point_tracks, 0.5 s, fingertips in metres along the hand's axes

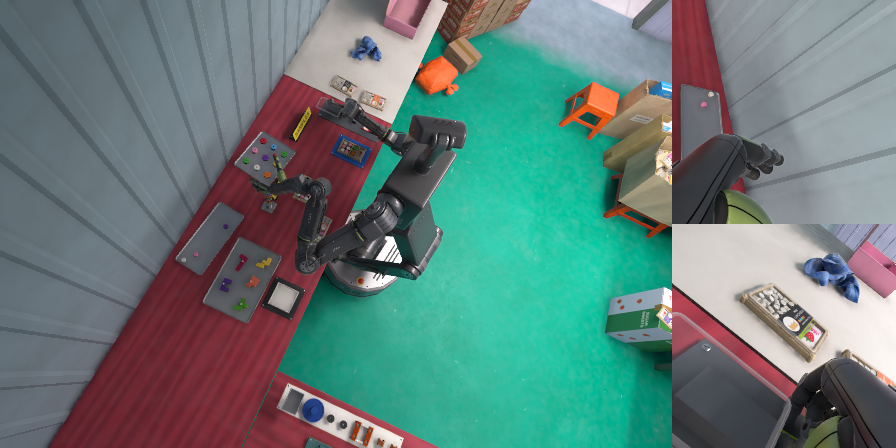R 42 -568 2091, -22 28 93, 29 -90 34, 0, tips 17 36 105, 20 54 107, 6 44 70, -10 40 62, -21 40 56. L -255 -192 1461, -61 -71 35, 73 -68 -11, 96, tips 15 12 123, 21 -106 124, 4 -106 125, -13 -107 122, -28 -104 102. Base. Camera 1761, 14 -33 -93
0: (349.1, 98.9, 1.979)
1: (342.7, 113.7, 2.088)
2: (343.8, 110.6, 2.095)
3 thumb: (0.017, 0.036, 0.105)
4 index: (0.020, 0.054, 0.107)
5 middle: (0.006, 0.044, 0.070)
6 ring: (-0.010, 0.040, 0.062)
7 little: (-0.021, 0.040, 0.056)
10: (282.8, 192.2, 1.419)
11: (275.3, 158.0, 1.455)
12: (252.3, 180.4, 1.467)
13 thumb: (0.015, 0.012, 0.123)
14 index: (0.021, -0.106, 0.124)
15 middle: (0.004, -0.106, 0.125)
16 ring: (-0.013, -0.107, 0.122)
17 little: (-0.028, -0.104, 0.102)
base: (0.000, 0.000, 0.000)

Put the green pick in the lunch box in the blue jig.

0: (352.3, 94.7, 1.977)
1: (345.7, 109.8, 2.086)
2: (346.8, 106.7, 2.093)
3 thumb: (0.018, 0.039, 0.104)
4 index: (0.020, 0.051, 0.106)
5 middle: (0.006, 0.044, 0.065)
6 ring: (-0.010, 0.041, 0.058)
7 little: (-0.021, 0.040, 0.053)
10: (282.7, 192.1, 1.420)
11: (275.2, 157.9, 1.455)
12: (252.2, 180.3, 1.467)
